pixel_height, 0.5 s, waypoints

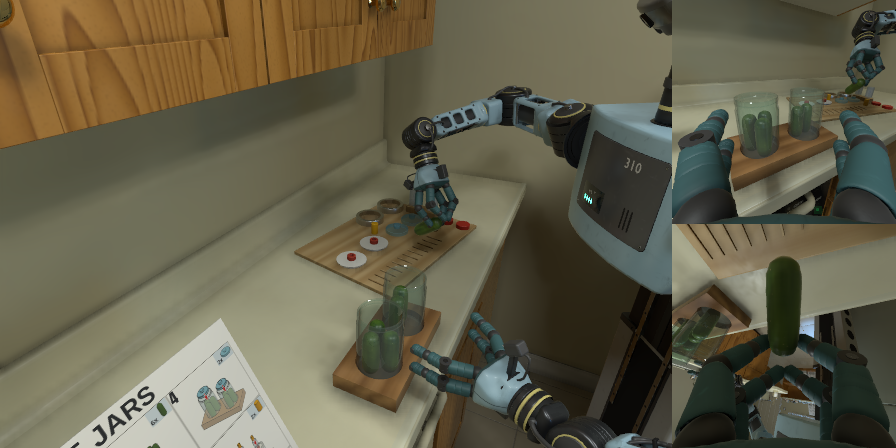R 241 458 900, 19 81 -55, 83 17 53, 22, tips 18 -19 131, 19 19 131, -19 6 127, -19 -6 127. L 169 485 509, -54 0 84, 84 0 54, 112, tips 19 66 131, 19 -66 131, -19 -66 131, -19 66 131. Base. Camera 622, -1 46 89, 100 3 0

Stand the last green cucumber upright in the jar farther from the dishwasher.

R429213238442517457485t500510496i500483494m500496498r500504498 L448342137500500500500r500500500 B500500500
